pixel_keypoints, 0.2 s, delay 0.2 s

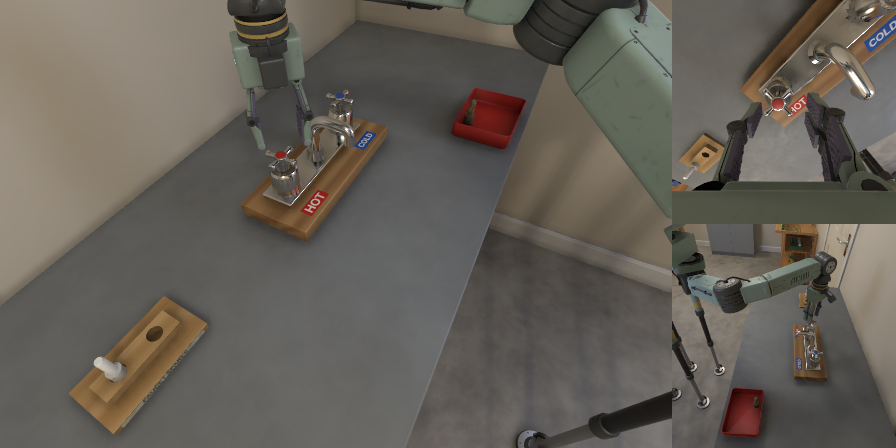R -84 -142 551, 4 64 77, 96 -24 15, 56. Base. Camera 1243, -3 -64 -77

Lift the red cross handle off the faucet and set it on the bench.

R429257504420377502467362503 B500500500
